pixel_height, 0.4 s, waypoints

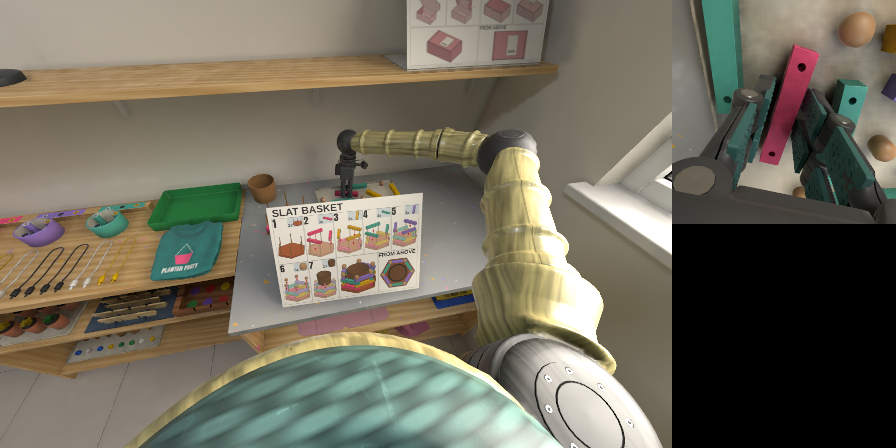R 46 630 784, 0 100 -1, -7 -1 -100, 27. Base. Head -20 47. Camera 655, 0 73 68, 100 0 0

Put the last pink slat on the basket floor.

R345191025500500500473
